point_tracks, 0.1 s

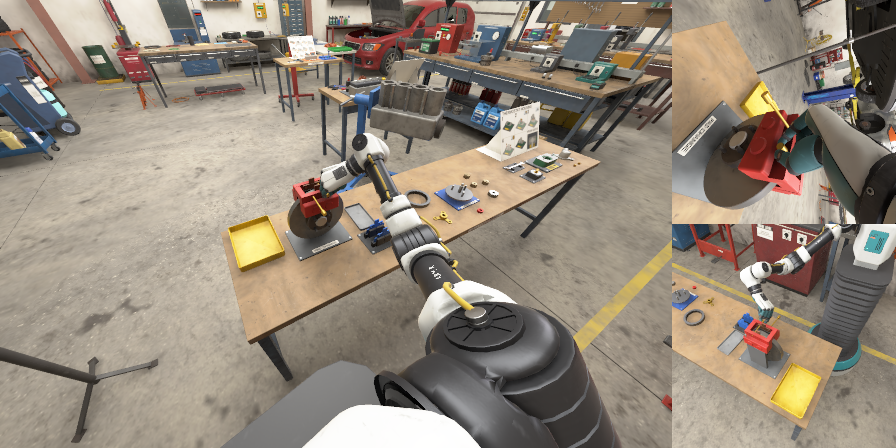R -29 -103 787, -29 31 90, -87 30 -38, 0, tips 14 35 123, 16 57 125, 7 44 64, -10 41 57, -22 41 51. Base. Head -35 44. Camera 748, 0 -71 -71
0: (336.8, 176.6, 0.678)
1: (329.2, 193.0, 0.791)
2: (324.1, 194.4, 0.783)
3: (0.014, 0.035, 0.123)
4: (0.016, 0.057, 0.125)
5: (0.007, 0.044, 0.064)
6: (-0.010, 0.041, 0.057)
7: (-0.022, 0.041, 0.051)
base: (0.000, 0.000, 0.000)
head: (-0.618, 0.774)

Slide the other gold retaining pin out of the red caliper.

0: (338.5, 177.9, 0.672)
1: (330.6, 194.3, 0.784)
2: (325.5, 195.8, 0.776)
3: (0.020, 0.073, 0.102)
4: (0.025, 0.018, 0.100)
6: (-0.011, 0.043, 0.056)
7: (-0.022, 0.042, 0.051)
